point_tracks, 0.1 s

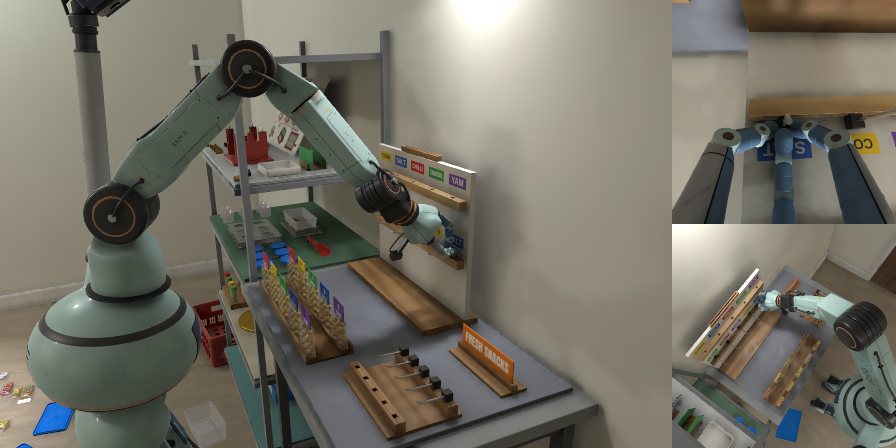R 264 51 1183, 71 47 52, -7 -69 72, 11, tips 0 -16 146, 12 9 146, 8 -5 130. Base. Camera 636, -4 -95 -31
0: (416.6, 220.4, 1.120)
1: (450.3, 249.8, 1.171)
2: (447.2, 240.3, 1.194)
3: (0.000, -0.016, 0.146)
4: (0.012, 0.009, 0.146)
5: (0.008, -0.005, 0.130)
base: (0.000, 0.000, 0.000)

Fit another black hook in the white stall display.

0: (416.4, 220.7, 1.119)
1: (449.6, 248.4, 1.175)
2: (447.6, 242.2, 1.190)
3: (0.000, -0.010, 0.144)
4: (0.007, 0.002, 0.143)
